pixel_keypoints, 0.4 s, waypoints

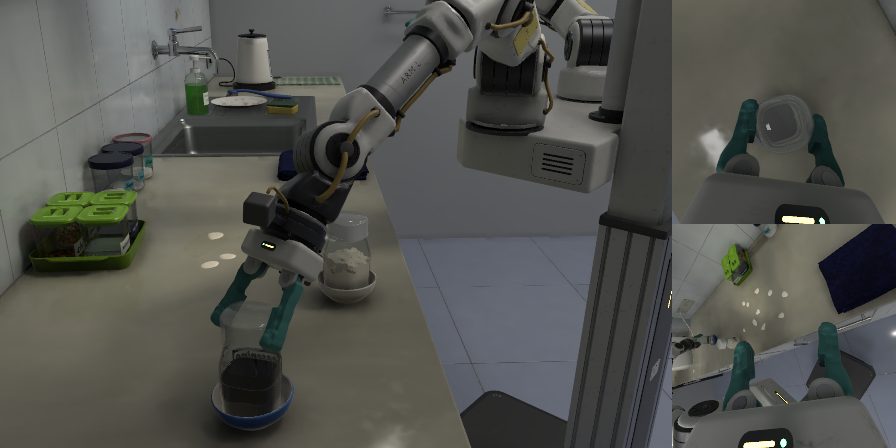R 155 -393 1300, -69 72 -1, 5 6 100, 72. L -86 99 621, -41 89 -19, -77 -23 59, 55. Camera 426, 0 -93 -36

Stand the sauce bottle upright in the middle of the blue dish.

R614153500 L463489501382629509445674493
